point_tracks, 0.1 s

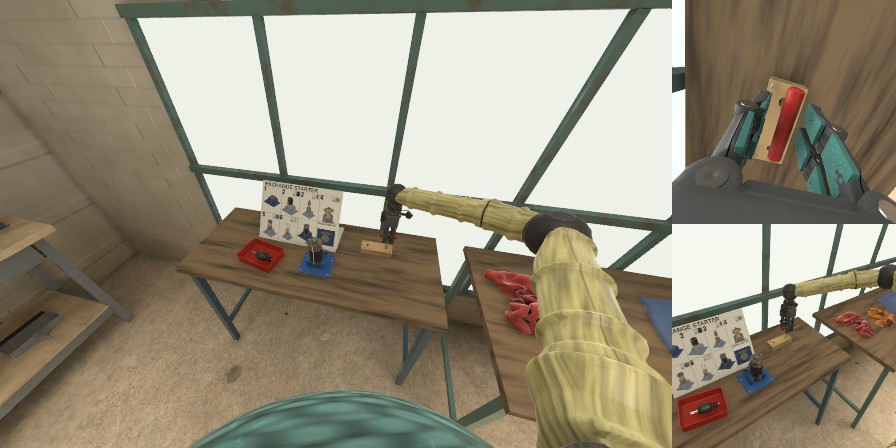R 245 60 1044, 1 77 64, -25 62 -74, 40. Camera 827, 0 -76 -64
0: (391.5, 215.5, 0.967)
1: (388.0, 231.6, 1.066)
2: (387.1, 240.1, 1.022)

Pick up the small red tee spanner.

0: (391.5, 215.5, 0.966)
1: (387.7, 234.4, 1.051)
2: (387.3, 237.3, 1.036)
